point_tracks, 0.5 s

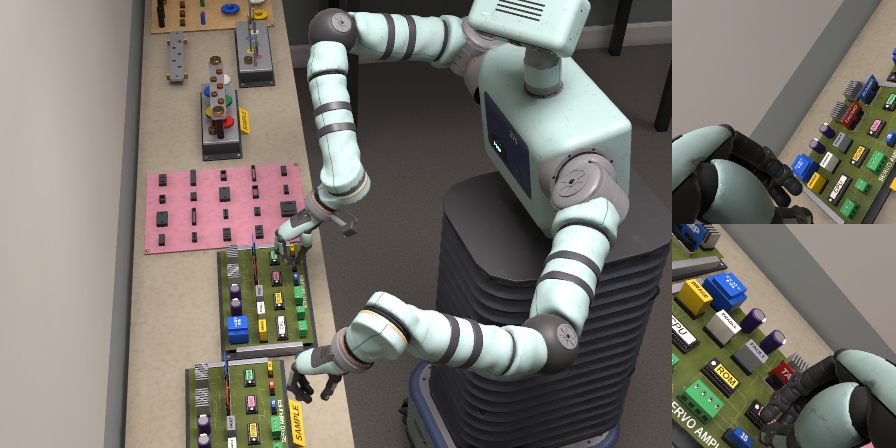R -77 68 1838, 0 74 67, -99 8 -9, 0, tips 13 34 104, 21 45 105, 5 46 105. L -28 247 1423, 0 74 67, 99 9 -10, 10, tips 13 -28 105, 18 -51 105, 4 -51 106. Base. Camera 2160, 0 -74 -67
0: (292.0, 211.1, 1.758)
1: (299.3, 258.5, 1.839)
2: (288.8, 259.4, 1.837)
3: (0.013, 0.034, 0.104)
4: (0.021, 0.045, 0.105)
5: (0.005, 0.046, 0.105)
10: (314.6, 337.6, 1.342)
11: (326.0, 393.0, 1.422)
12: (305.6, 390.7, 1.425)
13: (0.013, -0.028, 0.105)
14: (0.018, -0.051, 0.105)
15: (0.004, -0.051, 0.106)
base: (0.000, 0.000, 0.000)

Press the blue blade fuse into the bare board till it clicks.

0: (313.6, 169.7, 1.738)
1: (329.2, 218.5, 1.821)
2: (299.9, 220.8, 1.816)
3: (0.013, 0.013, 0.104)
4: (0.020, 0.065, 0.105)
5: (0.005, 0.065, 0.105)
10: (316.0, 336.8, 1.342)
11: (327.2, 392.4, 1.421)
12: (306.9, 390.0, 1.425)
14: (0.018, -0.051, 0.106)
